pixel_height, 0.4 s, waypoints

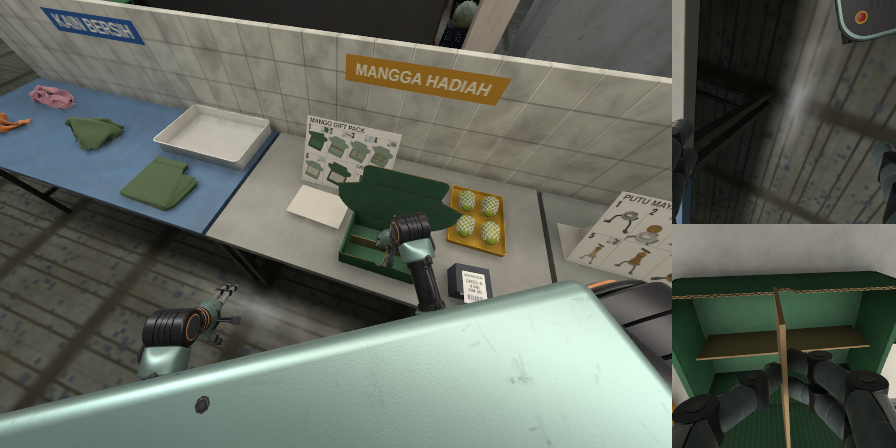R 173 670 331, 1 96 28, -95 -8 29, 0, tips 0 -8 145, 12 6 146, -12 7 146. L -319 686 124, -6 96 28, -10 28 -96, 126, tips 0 75 145, 12 -74 147, -12 -74 147. Base. Head -12 58. Camera 854, 0 85 53, 100 0 0

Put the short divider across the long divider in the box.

R382246124500502501501t500517491i500486493m500487493 L225312167500500500500m500500500 B500500500
